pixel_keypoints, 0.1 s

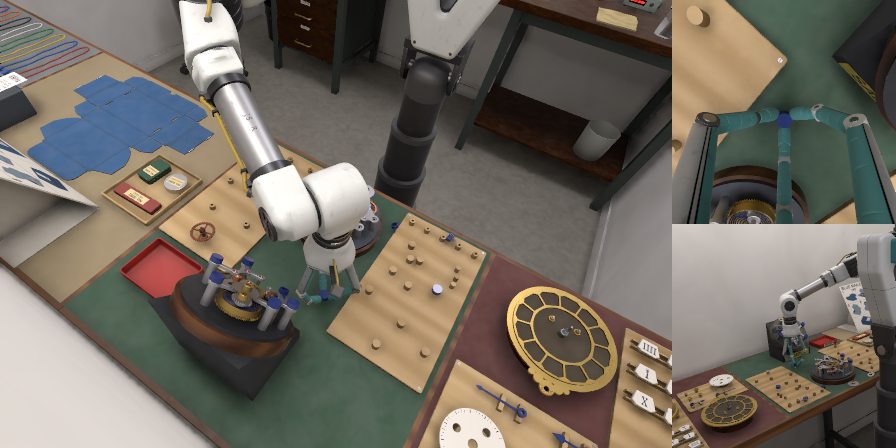R -23 139 733, -7 60 79, -93 -34 17, 15, tips 0 -14 199, 12 7 199, -12 7 200. Camera 1547, 8 -61 -79

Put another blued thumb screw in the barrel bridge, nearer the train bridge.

R491556500493606502483600498t500511497i486492495m515491494
